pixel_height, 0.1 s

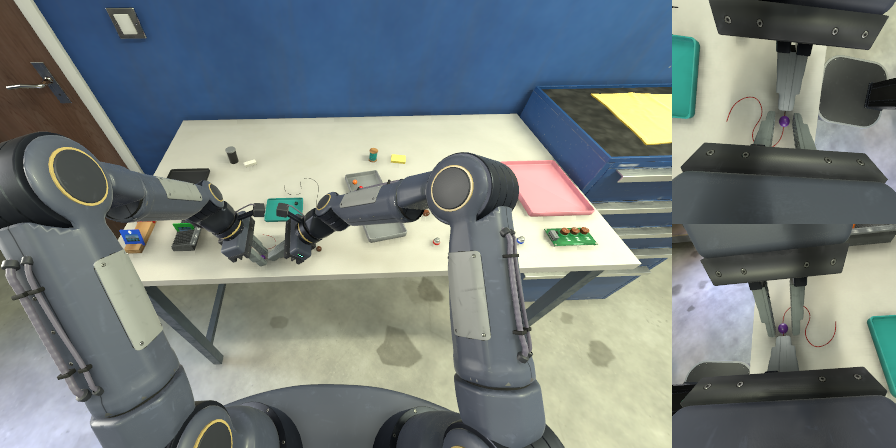R -161 636 429, -72 69 -5, -7 0 100, 0. L -192 637 427, 38 92 2, 7 0 -100, 25. Camera 653, 0 76 64, 100 0 0

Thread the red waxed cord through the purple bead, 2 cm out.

R273254017500500500501 L261255016500500500487
